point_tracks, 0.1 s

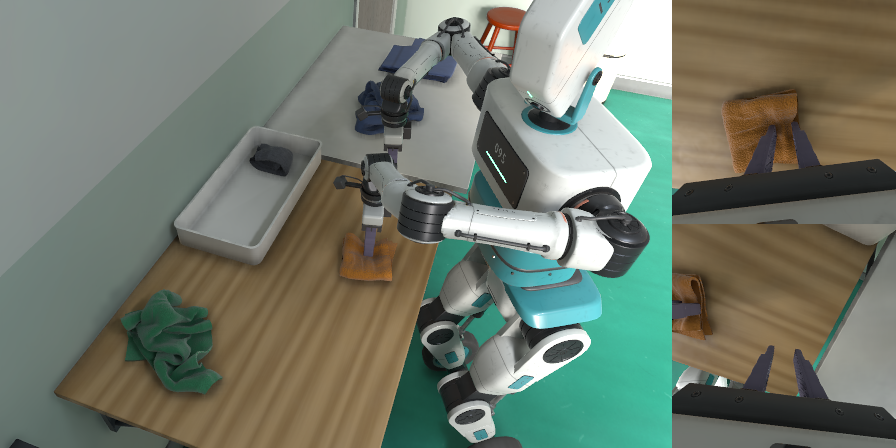R 156 -142 1454, 4 72 69, 11 -69 72, 36. L 85 57 1345, -3 71 70, 10 -70 71, 29. Base. Camera 1788, 3 -71 -70
0: (392.5, 135.6, 1.371)
1: (390.7, 178.2, 1.434)
2: (391.4, 165.7, 1.474)
10: (371.7, 211.4, 1.261)
11: (368.4, 238.4, 1.363)
12: (367.4, 252.2, 1.328)
base: (0.000, 0.000, 0.000)

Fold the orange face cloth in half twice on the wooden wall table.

0: (392.1, 135.7, 1.372)
1: (390.4, 178.3, 1.434)
2: (391.1, 165.7, 1.475)
10: (371.1, 214.4, 1.261)
11: (368.0, 241.8, 1.361)
12: (367.1, 254.5, 1.329)
